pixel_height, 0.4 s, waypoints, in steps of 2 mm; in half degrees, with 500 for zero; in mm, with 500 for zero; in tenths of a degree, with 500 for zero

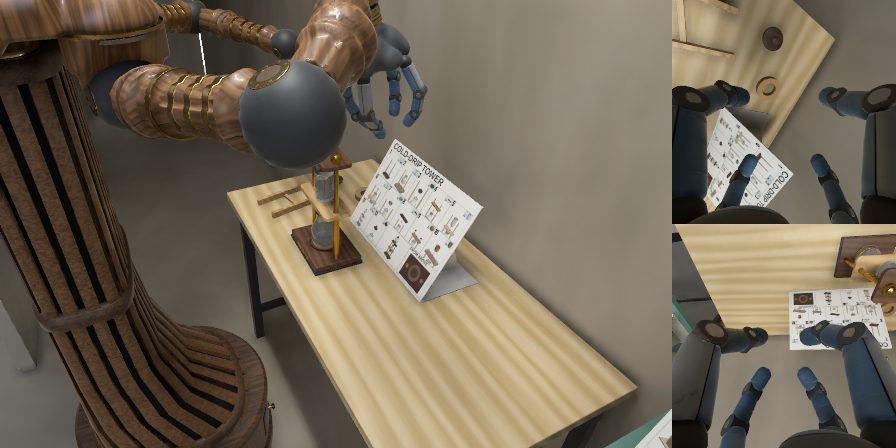R 100 380 888, 27 96 6, 38 -16 91, 62, tips 0 -41 178, 41 0 178, 0 41 179, -40 1 179. L -13 631 1463, 45 87 19, -17 -12 98, 120, tips 0 70 178, 69 0 178, 0 -69 178, -69 1 179. Base. Camera 1642, 0 58 82, 100 0 0

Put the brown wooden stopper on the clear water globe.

R386118631500500500501t500500500i500500500m500500500r500500500 L333144443509526520501t500501500i501500500m500500500r500500500 B500500500
